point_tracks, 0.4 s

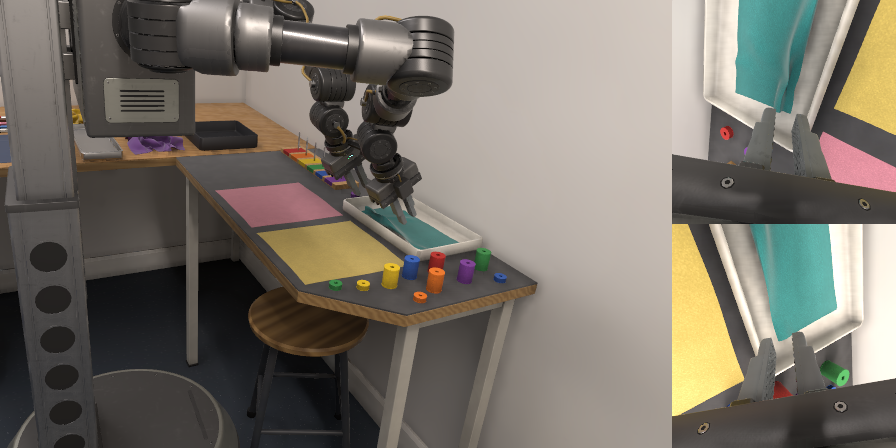R 157 -21 1285, 36 70 61, 77 -60 23, 18. L 60 -91 1425, 37 71 61, -77 60 -23, 18. Base. Camera 563, 10 -91 -40
0: (389.0, 172.9, 1.212)
1: (399.1, 218.8, 1.281)
2: (411.8, 208.7, 1.289)
10: (341.9, 147.8, 1.352)
11: (353.5, 190.4, 1.421)
12: (365.1, 181.5, 1.429)
base: (0.000, 0.000, 0.000)

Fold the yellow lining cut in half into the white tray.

0: (388.2, 171.3, 1.207)
1: (394.4, 219.9, 1.272)
2: (409.2, 209.5, 1.283)
10: (341.4, 146.2, 1.347)
11: (349.3, 191.2, 1.412)
12: (363.1, 182.1, 1.423)
